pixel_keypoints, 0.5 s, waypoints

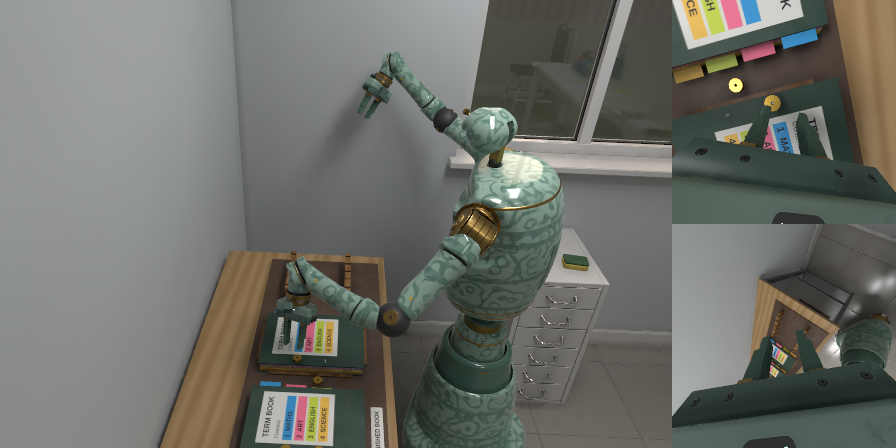R 106 -414 2004, -50 85 15, 67 27 69, 34. L -122 340 1540, -11 98 19, -88 -18 44, 36. Base. Camera 1193, 3 -85 -52

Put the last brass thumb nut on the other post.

R543291500523329500532338500 L483659431474701458491713461 B500500500
